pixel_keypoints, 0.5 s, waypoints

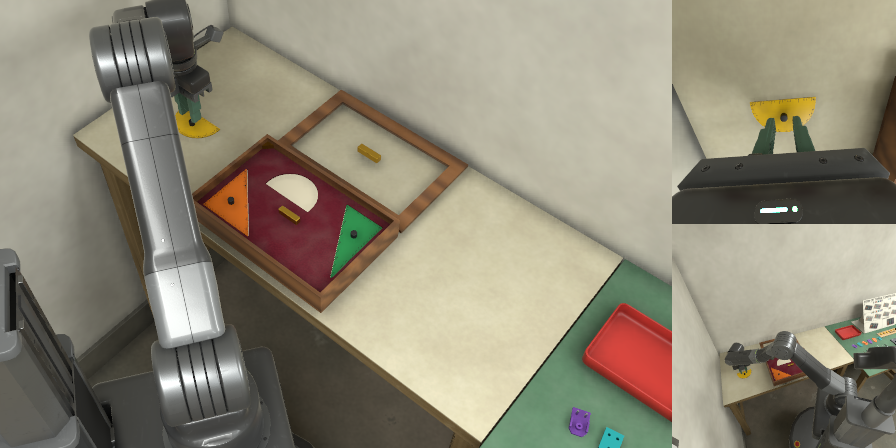R -291 -224 1568, 0 61 79, 76 51 -39, 24. Base. Camera 1148, 0 -61 -79

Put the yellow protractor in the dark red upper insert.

R346275512348335511363350511 B500500500
